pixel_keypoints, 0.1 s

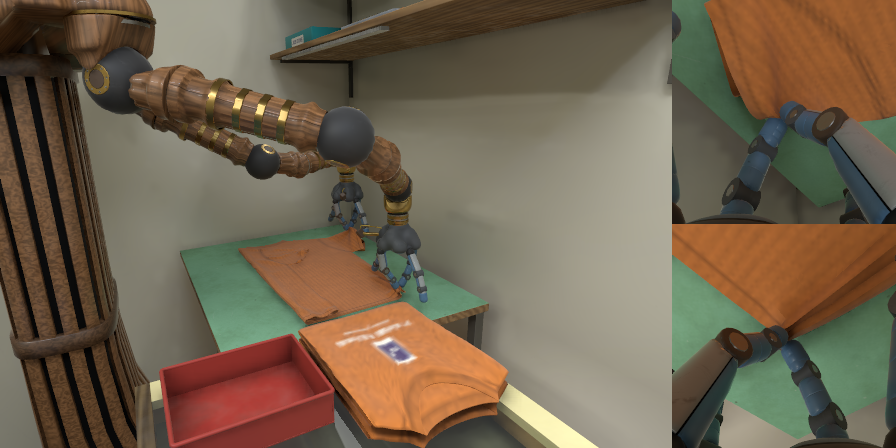R 181 169 1232, 5 96 28, 89 -17 43, 0, tips 0 -9 180, 126 0 173, 0 10 180, -115 0 177. L 48 5 1703, 4 96 29, -81 19 -55, 0, tips 0 9 181, 115 0 177, 0 -10 180, -123 0 175. Base. Camera 1377, -3 -96 -28

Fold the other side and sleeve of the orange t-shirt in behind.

R557525494556584495561581495t500519488i503500498m500474483r500500500 L507452493505497492511495496t500479487i500500500m500527483r494500496 B500500500
